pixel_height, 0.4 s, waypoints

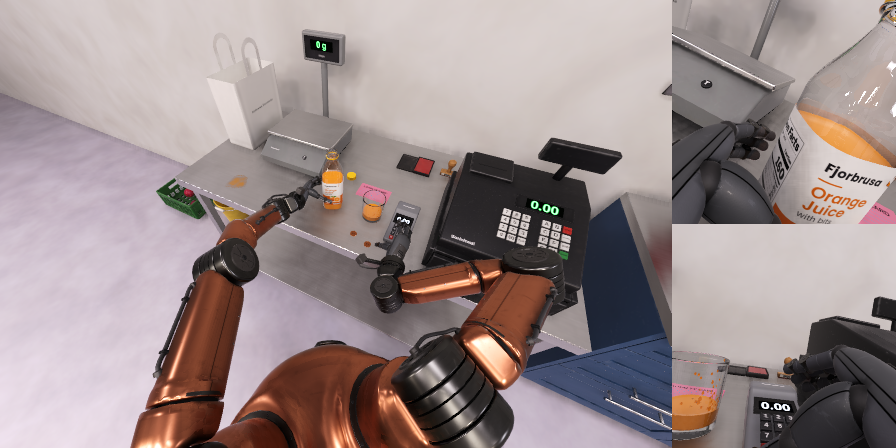R 163 598 444, -13 54 83, 70 -54 46, 81, tips 13 -10 103, 18 89 104, 3 90 105, -11 90 102. L -29 600 646, 94 27 20, 20 1 -98, 81, tips 12 22 97, 17 -101 97, 3 -102 98, -10 -100 96. Camera 675, 0 78 63, 100 0 0

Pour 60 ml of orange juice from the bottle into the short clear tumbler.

R388233078i500500500r500500500 L311186097t501503498i500498499m500498499r499496498
